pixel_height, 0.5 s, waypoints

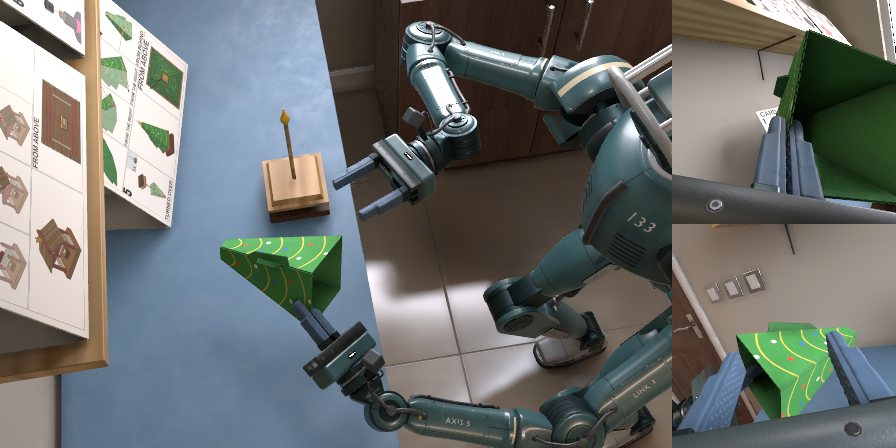R -32 1229 775, -84 -1 -54, -54 10 84, 66. L -117 1312 625, -61 -35 71, 60 38 71, 1. Base. Camera 1572, -4 86 51, 100 5 0

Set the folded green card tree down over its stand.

R361152418446494458521 L324282308556539517499 B500500500
